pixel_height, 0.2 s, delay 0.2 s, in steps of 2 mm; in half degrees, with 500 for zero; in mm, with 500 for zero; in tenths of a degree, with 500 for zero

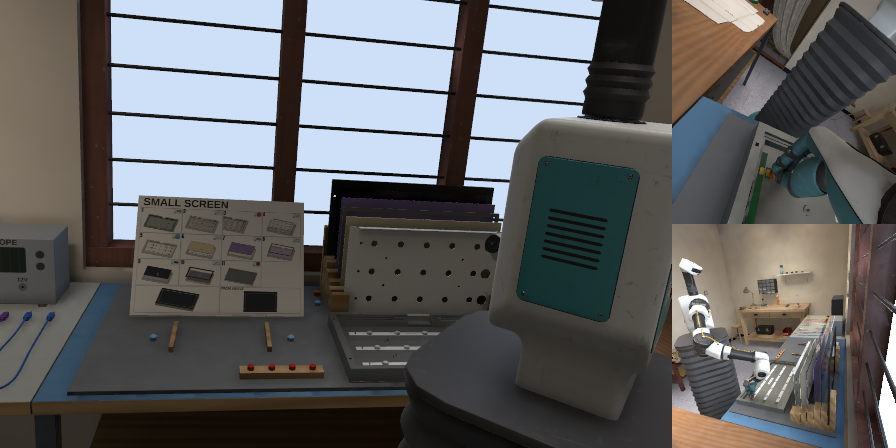R 467 573 1202, 0 100 0, -8 0 -100, 0, tips 14 43 124, 24 51 126, 6 50 123, -10 41 61, -21 40 56. Base. Camera 1433, 2 25 97, 100 -8 0

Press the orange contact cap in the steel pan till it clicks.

R520353429500500500500t503515494i498492497m500496499r500500499l501500500 B500500500
